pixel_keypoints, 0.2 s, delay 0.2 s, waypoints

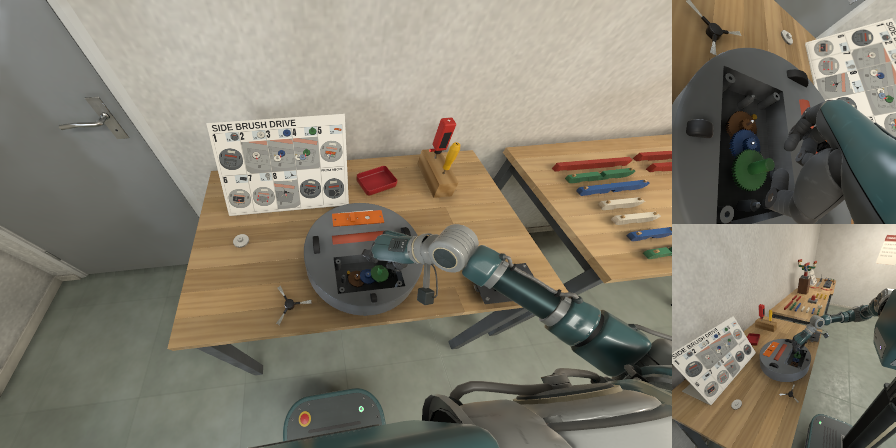R 120 104 678, 0 42 91, -92 -35 16, 11, tips 17 29 106, 18 66 108, 7 43 74, -10 40 66, -21 39 60. Base. Camera 1492, 0 -59 -81

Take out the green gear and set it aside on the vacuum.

R553536507551563505537555506t500500500i500500500m500500500r500500500l500500500 B501499500
